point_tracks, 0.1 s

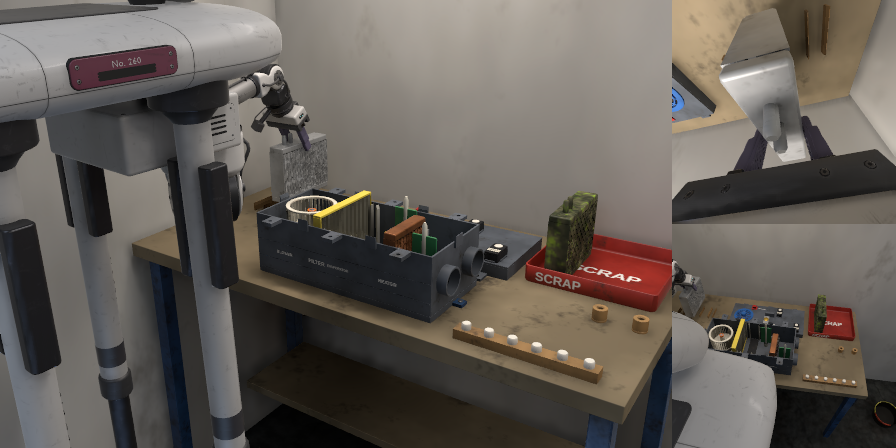R -100 -215 1906, 31 66 68, -81 -20 56, 46. Base. Camera 670, -2 -93 -37
0: (281.5, 108.6, 1.824)
1: (307.3, 144.7, 1.888)
2: (288.3, 141.3, 1.924)
base: (0.000, 0.000, 0.000)

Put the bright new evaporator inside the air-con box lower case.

0: (283.1, 96.2, 1.789)
1: (308.1, 132.9, 1.856)
2: (291.6, 130.2, 1.887)
